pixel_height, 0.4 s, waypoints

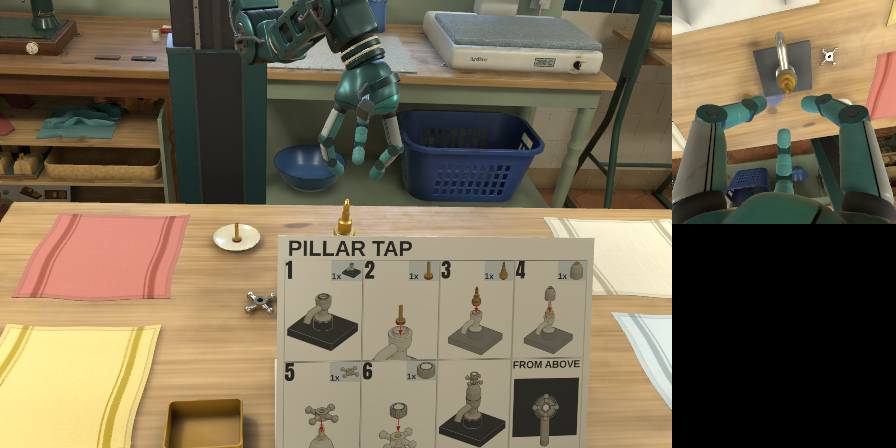R 64 449 849, -3 100 -5, -82 0 57, 47, tips 0 -32 153, 28 16 152, -28 16 153. Base. Camera 716, 4 55 83, 100 -7 0

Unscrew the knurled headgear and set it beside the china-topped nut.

R347183234506510495501t500500501i500500501m500500500 B500500500
